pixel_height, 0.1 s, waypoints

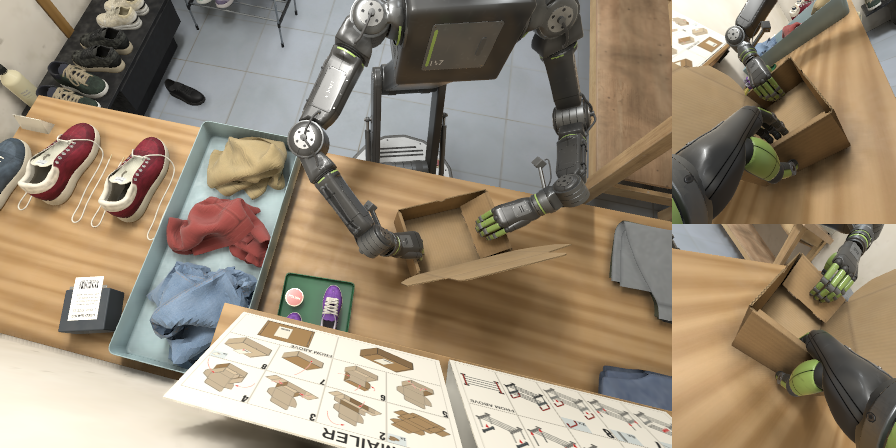R 182 1061 310, 2 100 -1, 97 -2 23, 4, tips 15 42 123, 21 61 124, 4 61 125, -12 62 121, -27 62 109. L 426 1023 374, -21 98 -5, 94 21 27, 42, tips 15 -21 124, 21 -77 125, 4 -79 125, -12 -79 122, -28 -76 109. Base. Camera 1078, -1 94 34, 100 1 0

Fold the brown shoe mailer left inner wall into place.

R402248010501500500496t504525488i500487495m500495497r500499500l500501500 L485225034507500478479t500495500i500506500m500505500r500500500l500504500 B500500500
